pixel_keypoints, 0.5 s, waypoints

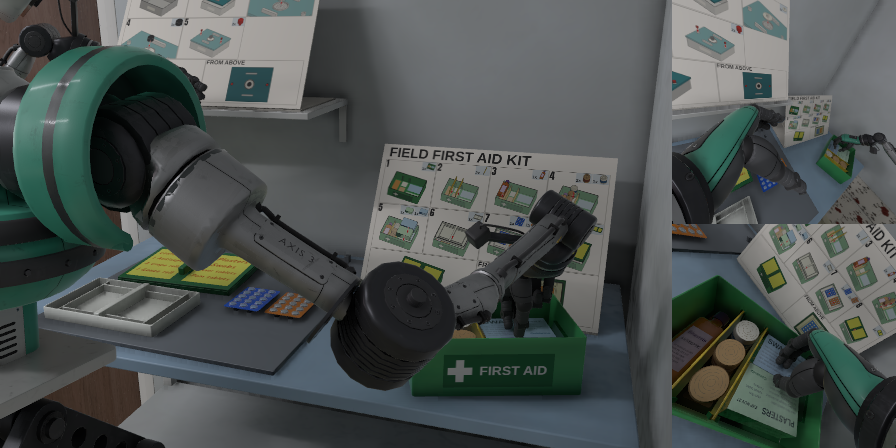R 267 150 1008, 0 96 29, 0 -29 96, 15, tips 15 33 125, 23 62 125, 7 63 126, -10 40 66, -22 39 59. L -262 -209 1098, 72 64 -25, -55 32 -77, 96, tips 15 12 123, 21 -106 124, 4 -106 125, -13 -107 122, -28 -104 102. Base. Camera 507, -1 -96 -29

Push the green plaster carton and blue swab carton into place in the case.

R683537505680659503673642507t501498500i500500500m500499500r500500500l500500500 L290241500 B500500500
